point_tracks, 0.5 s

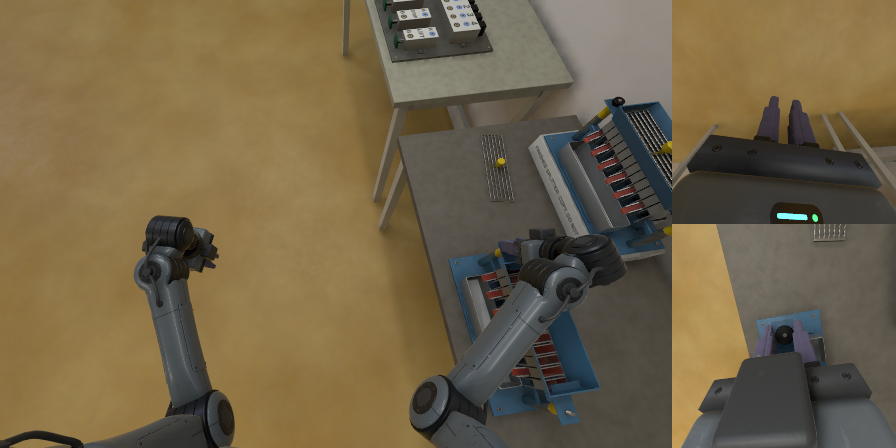R 420 50 719, -6 -5 100, 99 -13 5, 27. L -332 95 804, 0 37 93, 17 -92 36, 17. Base. Camera 867, 0 -36 -93
0: (551.6, 251.3, 0.599)
1: (503.0, 245.4, 0.717)
2: (522.1, 242.8, 0.720)
10: (189.3, 245.6, 0.692)
11: (211.8, 252.4, 0.811)
12: (207.4, 265.8, 0.797)
base: (0.000, 0.000, 0.000)

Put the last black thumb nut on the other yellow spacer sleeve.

0: (553.4, 250.4, 0.594)
1: (500.8, 245.2, 0.712)
2: (527.0, 241.6, 0.715)
10: (189.4, 245.5, 0.692)
11: (211.9, 252.2, 0.811)
12: (207.5, 265.7, 0.797)
